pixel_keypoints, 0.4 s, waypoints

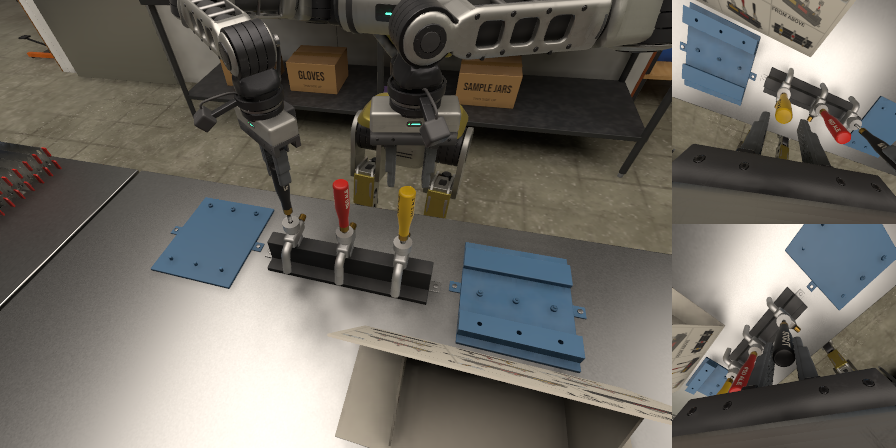R -98 -87 635, 8 68 73, -61 -54 57, 26. L 109 -70 557, 8 68 73, -99 -4 14, 40. Base. Camera 1498, -8 -68 -73

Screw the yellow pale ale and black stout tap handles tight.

R428339514446435524440427501 L577320500 B500500500
